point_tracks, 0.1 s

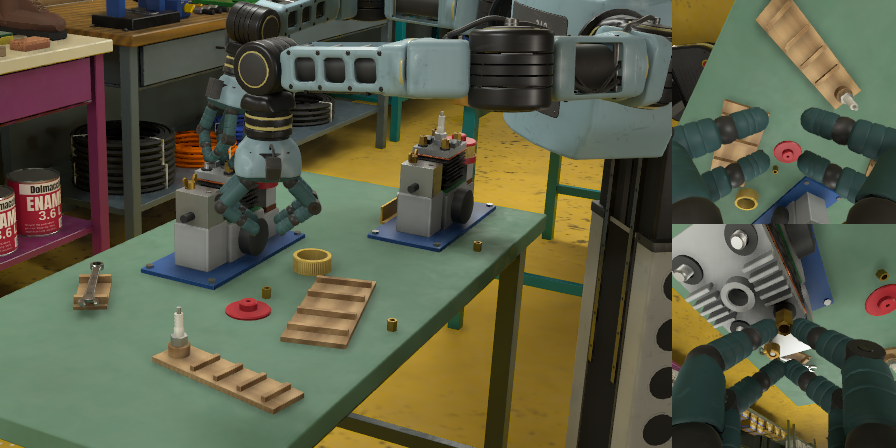R -190 -109 1745, -26 96 14, 61 27 -74, 8, tips 19 -12 130, 19 13 131, -19 6 129, -19 -6 128. L -89 16 1372, -4 95 32, -99 1 -13, 19, tips 19 18 109, 19 -18 109, -19 -18 109, -19 18 109. Base. Camera 648, 3 -95 -32
0: (237.0, 84.8, 1.728)
1: (214.4, 154.2, 1.755)
2: (223.6, 158.1, 1.734)
3: (0.019, -0.012, 0.130)
4: (0.019, 0.013, 0.131)
5: (-0.019, 0.006, 0.129)
6: (-0.019, -0.006, 0.128)
10: (267.2, 144.7, 1.334)
11: (250.3, 235.2, 1.369)
12: (280.9, 235.0, 1.375)
13: (0.019, 0.018, 0.109)
14: (0.019, -0.018, 0.109)
15: (-0.019, -0.018, 0.109)
16: (-0.019, 0.018, 0.109)
base: (0.000, 0.000, 0.000)

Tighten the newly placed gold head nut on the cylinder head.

0: (238.9, 86.3, 1.718)
1: (217.5, 152.7, 1.764)
2: (216.4, 155.9, 1.745)
3: (0.019, -0.004, 0.127)
4: (0.019, 0.000, 0.126)
5: (-0.019, 0.001, 0.126)
6: (-0.019, -0.001, 0.126)
10: (267.1, 145.0, 1.333)
11: (250.3, 235.5, 1.369)
12: (280.7, 235.2, 1.374)
14: (0.019, -0.018, 0.108)
16: (-0.019, 0.017, 0.109)
base: (0.000, 0.000, 0.001)
